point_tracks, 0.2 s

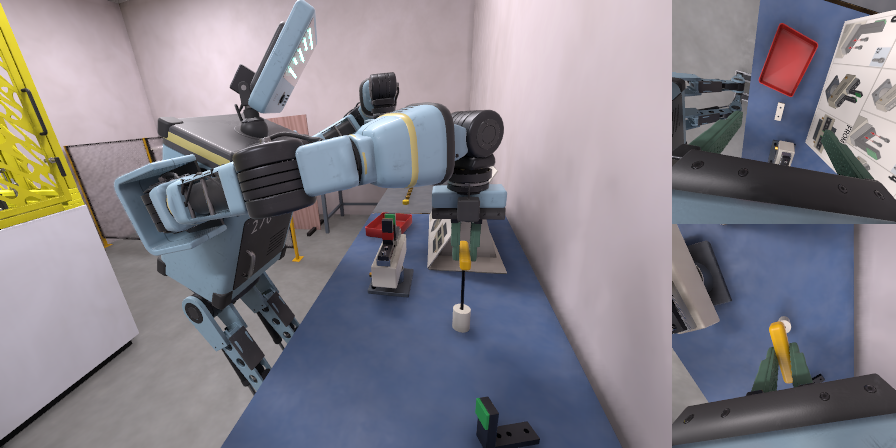R 232 52 545, 11 93 35, 94 2 -33, 17. L 154 -201 938, 10 93 34, 94 2 -33, 110. Base. Camera 430, -10 -93 -35
0: (466.5, 187.4, 0.503)
1: (452.4, 251.4, 0.551)
2: (474.6, 252.4, 0.539)
10: (382.8, 117.7, 0.896)
11: (405.9, 157.3, 0.916)
12: (364.2, 159.4, 0.959)
base: (0.000, 0.000, 0.000)

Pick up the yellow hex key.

0: (467.1, 173.8, 0.495)
1: (457.9, 240.1, 0.540)
2: (470.2, 240.5, 0.534)
10: (382.8, 117.6, 0.896)
11: (405.9, 157.3, 0.916)
12: (364.2, 159.3, 0.959)
